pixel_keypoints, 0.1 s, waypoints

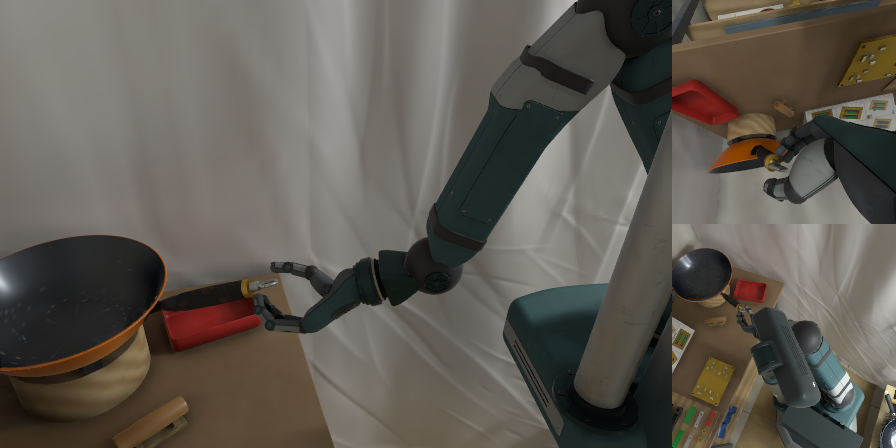R -94 89 744, -87 -35 35, -41 91 -10, 35, tips 15 22 124, 24 72 125, 6 72 125. Base. Camera 1468, 1 -85 -52

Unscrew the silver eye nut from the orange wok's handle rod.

R492606431449572516419603474t500500500i500500500m500500500 B500500500
